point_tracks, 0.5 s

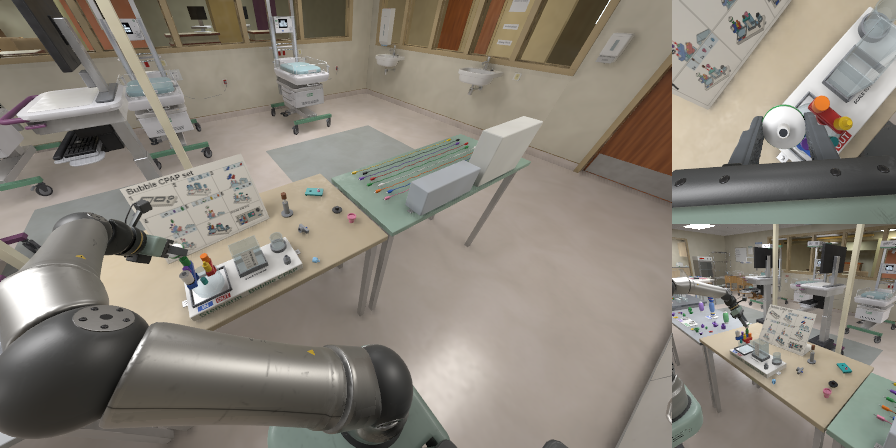R -466 77 648, 10 27 96, 98 14 -14, 42. Base. Camera 705, 0 -72 -69
0: (134.2, 241.5, 0.533)
1: (164.6, 247.9, 0.653)
2: (183.4, 251.4, 0.644)
base: (0.000, 0.000, 0.000)

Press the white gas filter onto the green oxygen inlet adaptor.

0: (136.1, 237.1, 0.535)
1: (166.3, 247.5, 0.651)
2: (182.1, 250.4, 0.644)
